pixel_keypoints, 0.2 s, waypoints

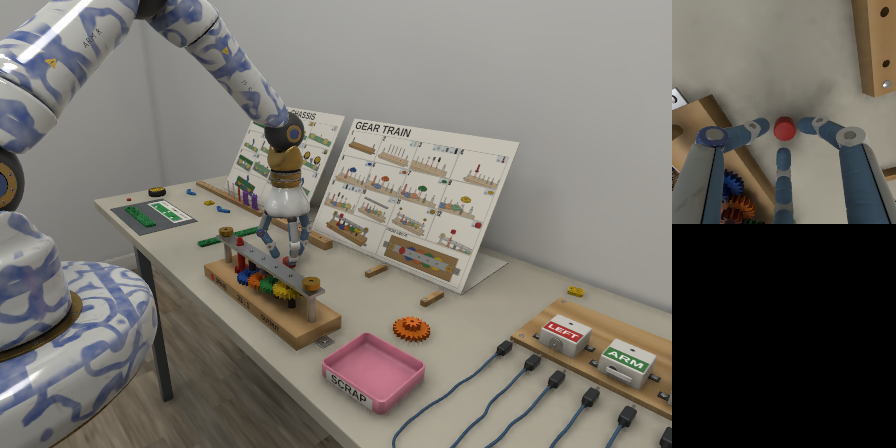R -98 60 895, -1 93 37, 98 8 -16, 38, tips 0 -27 146, 24 13 146, -23 13 146. Base. Camera 415, 1 -93 -37

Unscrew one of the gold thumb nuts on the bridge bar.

R448434484438514494464523475t500499500i501501500m498501501 B500500500
